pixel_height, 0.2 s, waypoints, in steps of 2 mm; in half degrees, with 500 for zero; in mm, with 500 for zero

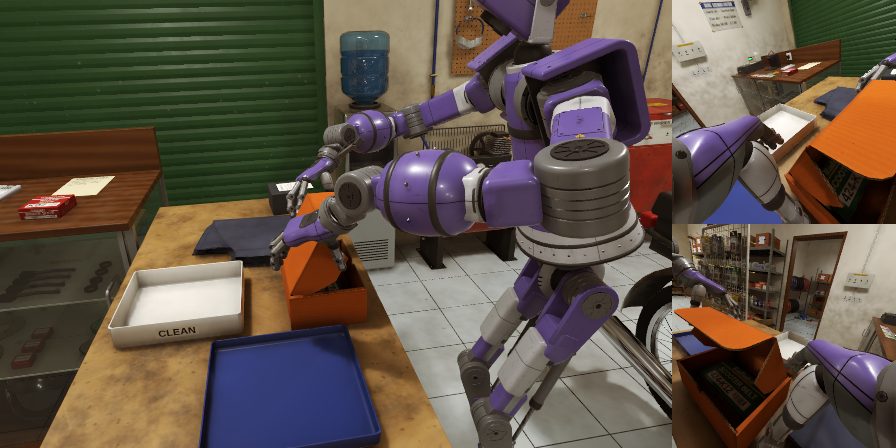R -57 416 1049, 9 89 -45, -84 -17 -51, 96, tips 16 -11 123, 21 104 125, 3 108 125, -13 101 122. L -57 398 755, 2 94 33, 97 7 -25, 96, tips 15 12 123, 21 -105 125, 4 -106 125, -13 -105 122. Camera 1402, -1 40 92, 100 3 0

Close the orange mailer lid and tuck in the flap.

R328203500509496502500t500499500i500502500m501499500r500505500 L298252508486509495500t500501500i500498500m500499500r500498499
